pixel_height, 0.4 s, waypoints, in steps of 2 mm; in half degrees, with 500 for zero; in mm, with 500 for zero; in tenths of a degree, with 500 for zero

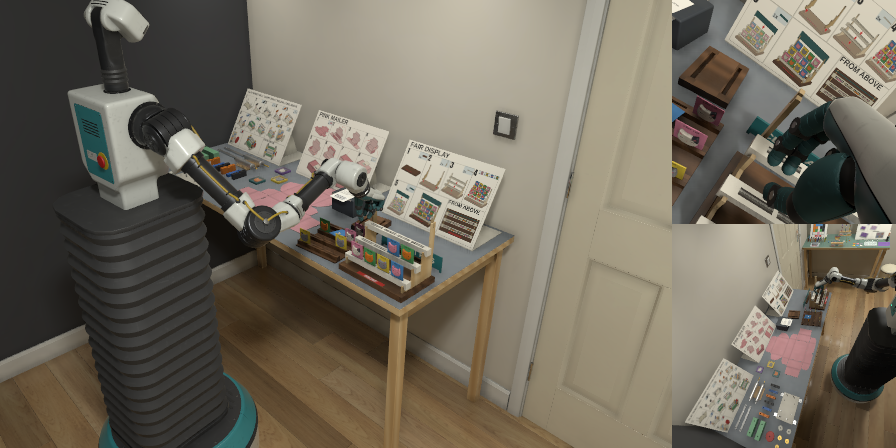R 90 814 1595, -6 99 13, 65 -6 75, 13, tips 15 33 125, 24 61 125, 6 61 126, -10 40 66, -21 39 59. Base. Camera 1798, 0 47 88, 100 0 0

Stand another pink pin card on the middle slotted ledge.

R347206487500500500499t499500500i500500500m500500500r500500500l500500500 B500500500
